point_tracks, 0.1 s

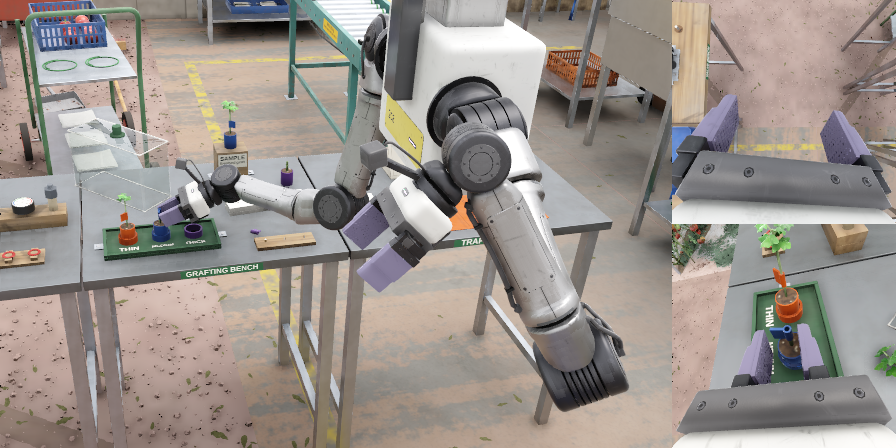R -419 -23 1852, -90 44 -4, -29 -50 82, 31. L 37 36 912, -72 66 21, -15 -45 88, 94. Camera 1020, 5 -86 -51
0: (208.9, 192.2, 1.857)
1: (165.9, 218.9, 1.831)
2: (163.8, 208.7, 1.873)
10: (440.0, 186.4, 0.887)
11: (357.3, 231.2, 0.963)
12: (375.1, 276.7, 0.862)

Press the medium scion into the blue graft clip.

0: (214.2, 188.4, 1.860)
1: (172.1, 216.1, 1.834)
2: (169.7, 206.0, 1.876)
10: (440.0, 186.4, 0.887)
11: (357.3, 231.2, 0.963)
12: (375.0, 276.7, 0.862)
